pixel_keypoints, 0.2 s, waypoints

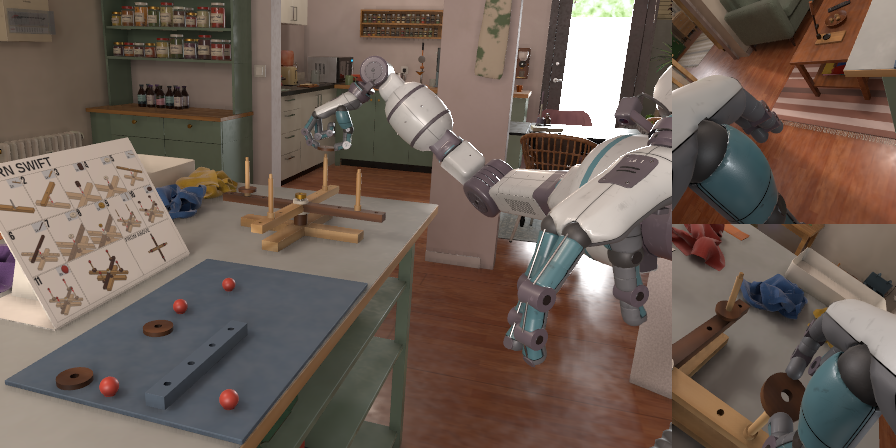R -27 -208 1696, -10 97 21, -97 -14 19, 24, tips 25 27 134, 26 87 135, 9 55 79. L 229 91 564, -3 96 28, 90 -10 43, 119, tips 21 14 152, 30 -130 154, 6 -130 154. Base. Camera 1331, 3 -96 -28

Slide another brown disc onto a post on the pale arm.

R494326502494391504484390502t503523490i503479492m500500500 L762458499 B500500500
